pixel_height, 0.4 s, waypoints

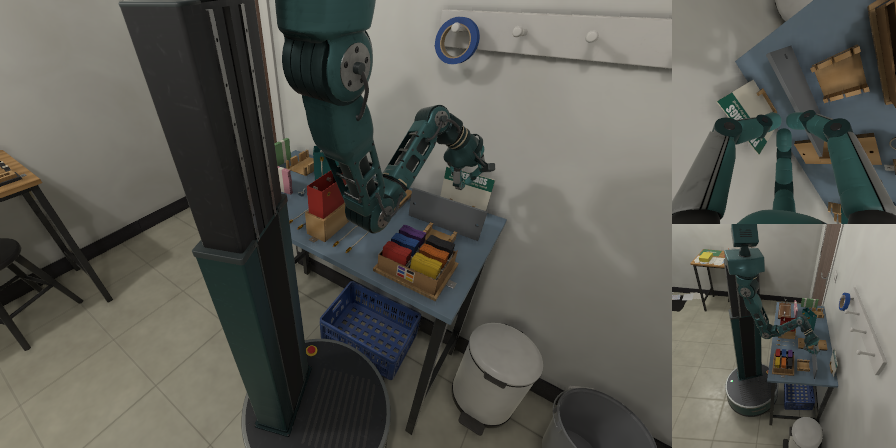R 356 481 818, 28 93 25, -96 26 12, 9, tips 0 -13 151, 11 6 150, -11 7 150. Base. Camera 680, -1 61 79, 100 2 0

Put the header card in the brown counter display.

R470164174493501488507t500496502i504502502m497502502 B500500500
